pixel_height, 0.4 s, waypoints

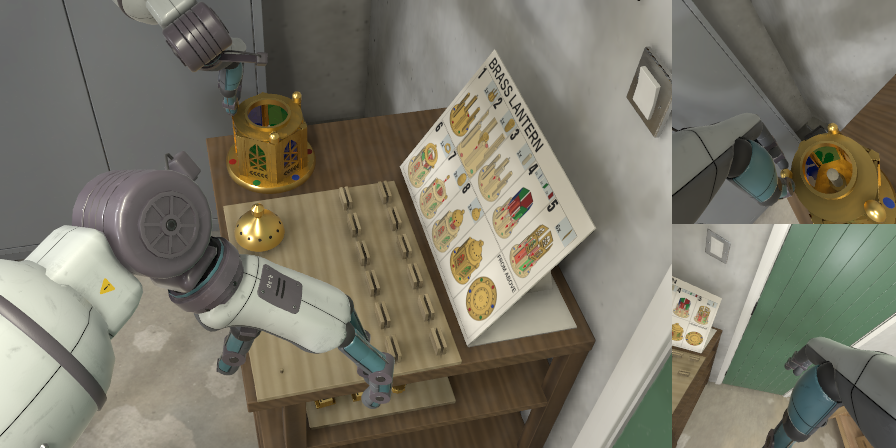R -22 681 405, 0 100 -1, 99 0 -13, 119, tips 21 -14 152, 30 130 154, 6 130 155. L -173 969 1151, 0 100 1, -5 1 -100, 5, tips 22 -40 153, 24 -76 155, 9 -54 93. Base. Camera 1109, 1 75 66, 100 -2 0

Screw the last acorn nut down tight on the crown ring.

R299369428t500500500m500500500 L232097141500545500495t501485496i502515496m500500496 B500500500
